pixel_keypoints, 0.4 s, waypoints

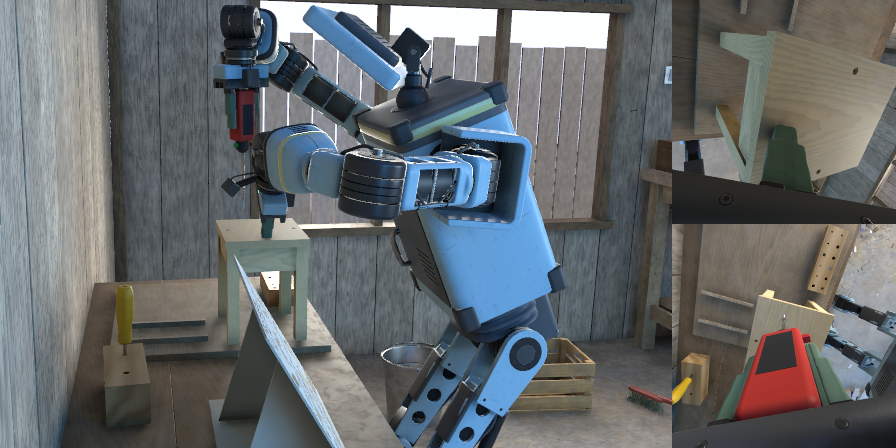R -200 -217 1755, -1 97 22, 75 -14 65, 42. L -139 14 1649, -14 73 67, -17 -68 71, 0. Base. Camera 1405, 2 -98 -21

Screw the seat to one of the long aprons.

R389267451380358453400356449 L435449501430510502432523499 B500500500
